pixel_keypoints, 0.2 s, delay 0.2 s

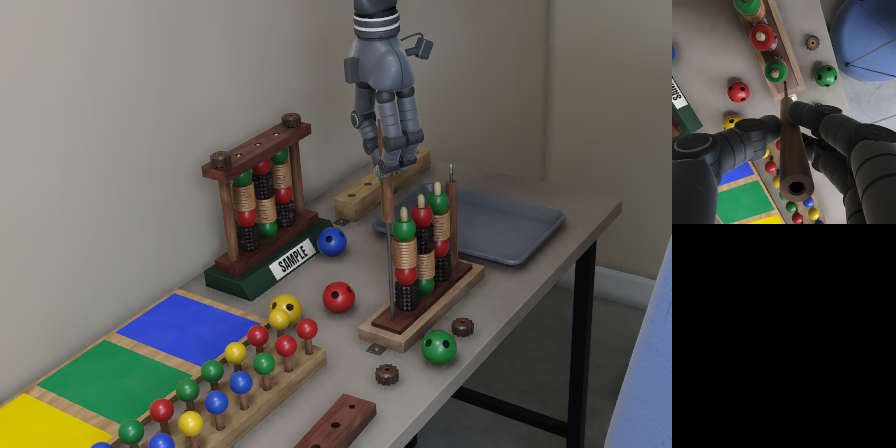R 67 -90 1366, 8 89 45, 49 36 -79, 4, tips 0 -13 176, 15 12 178, -15 16 177. Base. Camera 840, -7 -89 -46

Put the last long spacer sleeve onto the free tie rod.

R544339520545455518553462521t500504498i500497498m500495498 B500500500
